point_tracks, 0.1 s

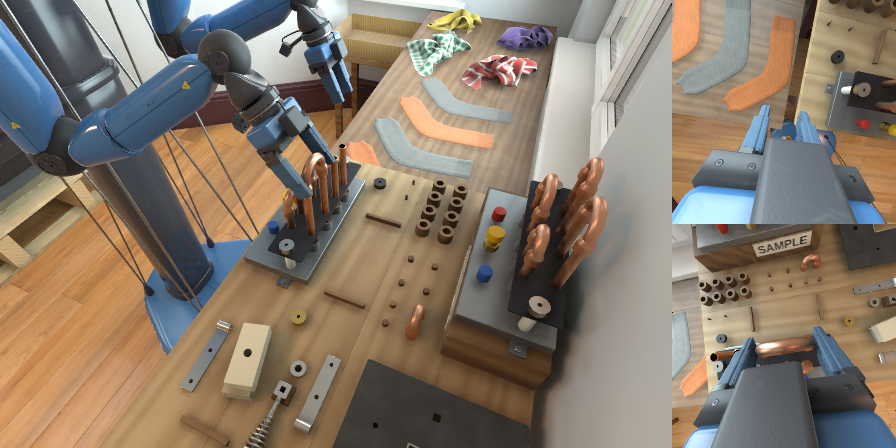R -37 -85 657, 56 71 43, -41 69 -59, 81. L 13 -311 907, 38 72 58, -41 69 -59, 40. Base. Camera 628, -3 -66 -75
0: (268.7, 115.4, 0.605)
1: (325.9, 156.0, 0.686)
2: (299.5, 192.2, 0.627)
10: (320.3, 41.3, 0.837)
11: (335.3, 98.1, 0.889)
12: (345.5, 85.7, 0.924)
base: (0.000, 0.000, 0.000)

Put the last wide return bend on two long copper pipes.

0: (269.6, 119.4, 0.610)
1: (325.0, 160.7, 0.689)
2: (301.4, 193.4, 0.635)
10: (320.4, 41.2, 0.837)
11: (335.4, 98.0, 0.889)
12: (345.6, 85.6, 0.924)
